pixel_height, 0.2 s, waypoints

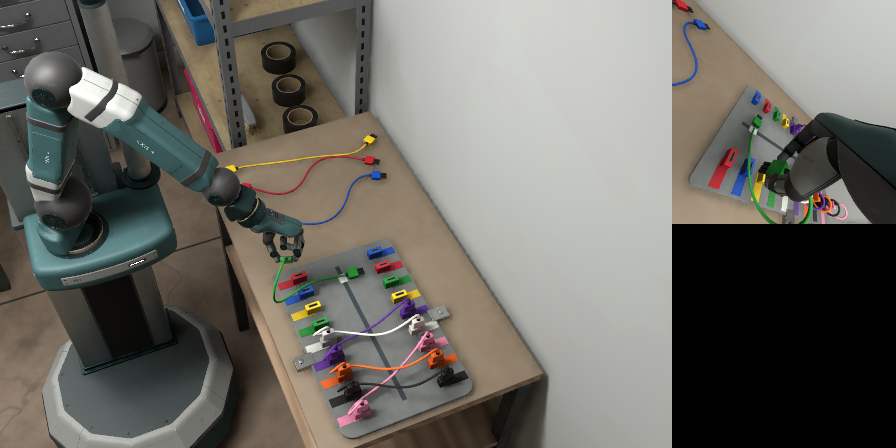R -109 1291 1004, 3 98 -18, 100 -1 8, 11, tips 16 29 124, 15 64 125, 7 45 62. Base. Camera 1434, 0 76 65, 100 0 0

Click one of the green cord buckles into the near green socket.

R295268131486487499489t502522493i504478492m500500500 B500500500
